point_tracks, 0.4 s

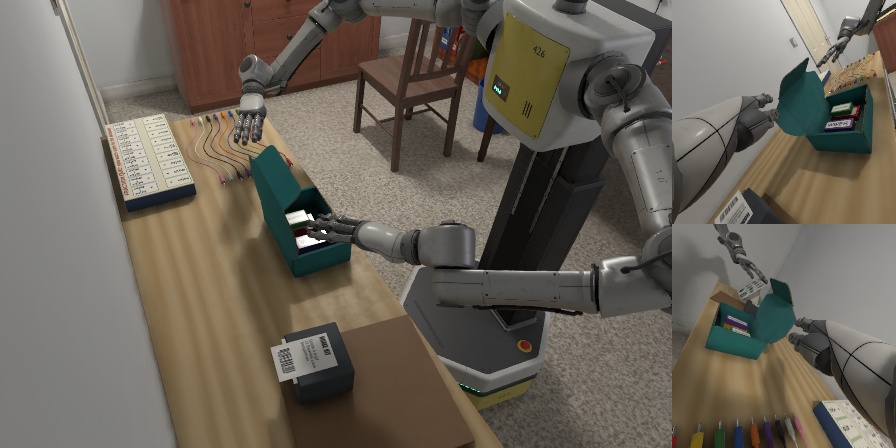R -223 -226 1375, 3 96 27, -4 27 -96, 40, tips 30 105 101, 29 155 105, 4 166 110, -19 157 105. L 40 68 1001, -40 50 77, 81 58 4, 40, tips 30 -104 101, 29 -155 105, 4 -166 110, -19 -154 108. Base. Camera 911, 3 -72 -69
0: (254.0, 100.7, 1.342)
1: (259.1, 142.8, 1.403)
2: (255.0, 145.2, 1.346)
3: (0.030, 0.105, 0.101)
4: (0.029, 0.155, 0.105)
5: (0.004, 0.166, 0.110)
6: (-0.019, 0.157, 0.105)
10: (381.6, 227.3, 0.909)
11: (365.8, 264.0, 1.002)
12: (342.6, 247.4, 1.000)
13: (0.030, -0.104, 0.101)
14: (0.029, -0.155, 0.105)
15: (0.004, -0.166, 0.110)
16: (-0.019, -0.154, 0.108)
base: (0.000, 0.000, 0.000)

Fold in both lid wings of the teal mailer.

0: (253.7, 104.1, 1.328)
1: (258.8, 146.5, 1.389)
2: (254.7, 149.1, 1.331)
4: (0.029, 0.155, 0.104)
6: (-0.019, 0.158, 0.104)
10: (369.1, 262.4, 0.888)
11: (355.4, 292.3, 0.988)
12: (334.8, 272.2, 0.990)
13: (0.030, -0.105, 0.101)
14: (0.029, -0.154, 0.105)
15: (0.004, -0.165, 0.110)
16: (-0.019, -0.158, 0.104)
